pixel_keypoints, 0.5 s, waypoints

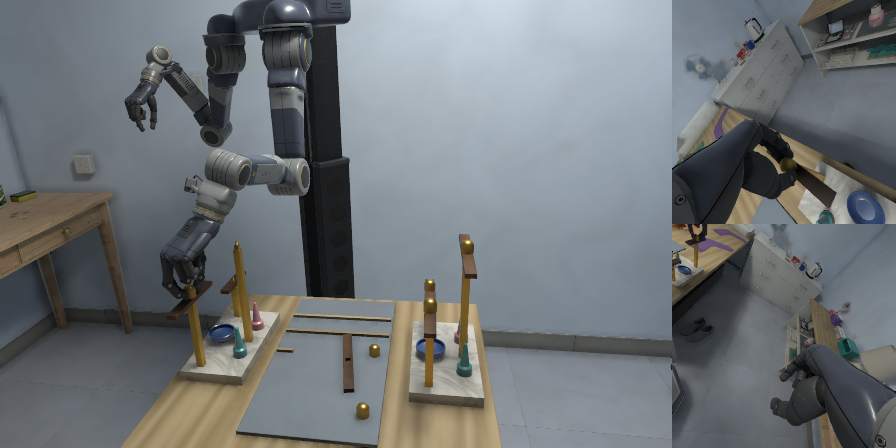R -608 -314 1549, 5 94 35, -46 33 -83, 15, tips 15 26 124, 15 68 125, 6 43 74, -10 41 66, -21 39 59. L -278 122 910, 6 94 34, 69 -29 67, 15, tips 16 -31 124, 24 -60 126, 6 -61 125, -10 -40 57, -21 -40 52. Base. Camera 605, -5 -94 -34

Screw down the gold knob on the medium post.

R304296500317352502306355497t500500500i500500500m500500500r500500500l500500499 L342506499357595483348595514t500486496i499507498m500507498r500499499l500499499
